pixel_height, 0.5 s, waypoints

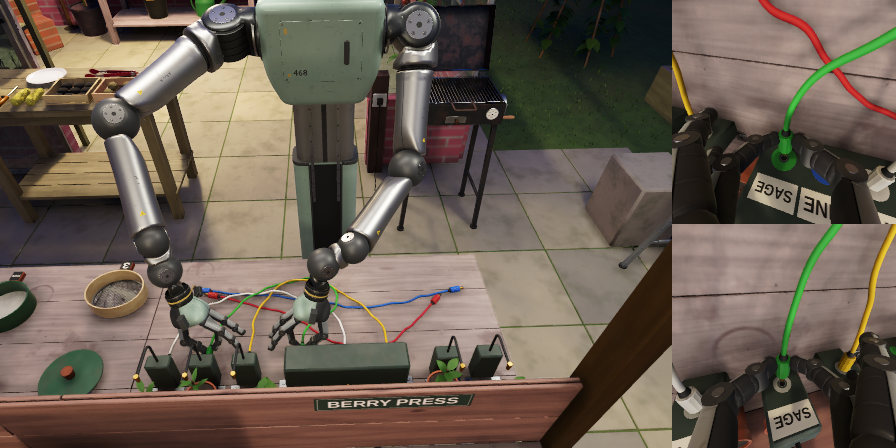R -327 985 591, 31 90 -30, 95 -27 16, 11, tips 0 -16 144, 23 85 142, 0 13 146, -23 78 145. L -91 984 597, -24 91 -35, 97 26 -1, 10, tips 0 17 144, 23 -77 145, 0 -11 146, -23 -77 145. Base. Camera 1037, 0 69 73, 100 1 0

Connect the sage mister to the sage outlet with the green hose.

R207351053500500501489t500511496i500500500m500485493r500500500 L301347054500500500490t500490496i500500500m500516493r500500500 B500500500
